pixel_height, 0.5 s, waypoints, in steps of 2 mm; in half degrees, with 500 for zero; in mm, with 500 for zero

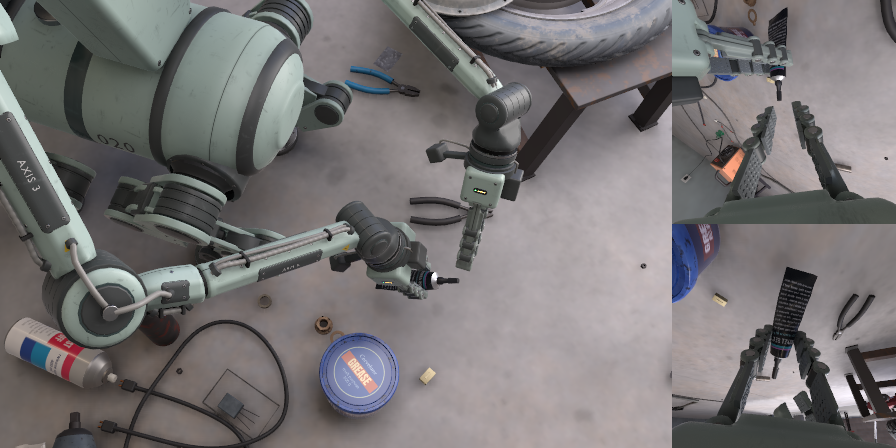R 129 968 357, 40 91 6, 16 -14 98, 34. L 197 893 373, -7 88 -46, 38 45 81, 26. Camera 1106, -1 91 43, 100 1 0

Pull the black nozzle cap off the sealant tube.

R419274071496491498492 L464253103501507495500
